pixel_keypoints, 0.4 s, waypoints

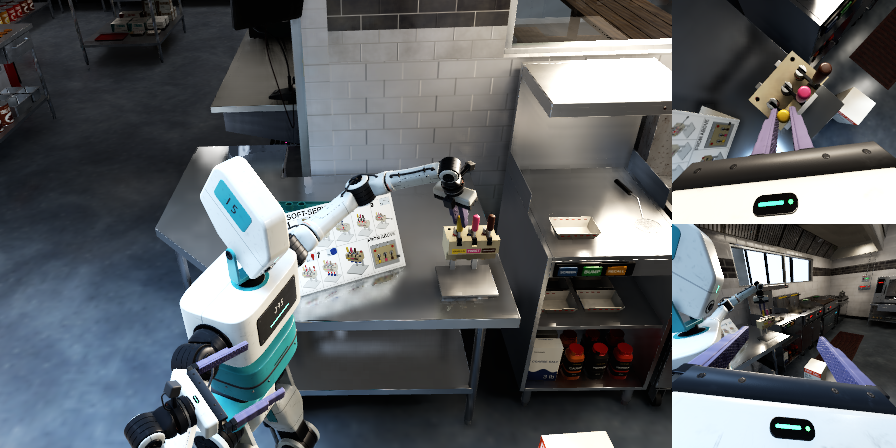R -161 311 1248, 77 -33 55, 62 60 -51, 128. L 411 -9 1935, 28 59 76, 76 34 -55, 20. Base. Camera 1397, -4 -83 -56

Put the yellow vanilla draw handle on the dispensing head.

R374758500 L618462500629499499616492502
